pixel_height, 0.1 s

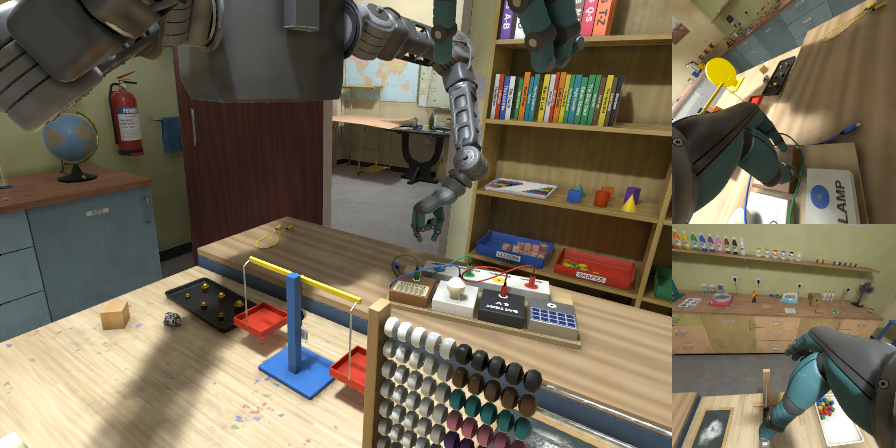R 128 -26 369, 39 89 22, 52 -1 -85, 96, tips 15 -12 123, 21 106 124, 4 106 125, -13 107 122. L 251 400 1062, 3 100 -8, 99 -2 13, 13, tips 15 -27 125, 15 -66 125, 6 -43 74, -10 -40 66. Base. Camera 539, 1 33 95, 100 -2 0

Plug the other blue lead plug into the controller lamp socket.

R495045565 L417237126528504503501t500500500i500500499m500500500r500500500 B500500500
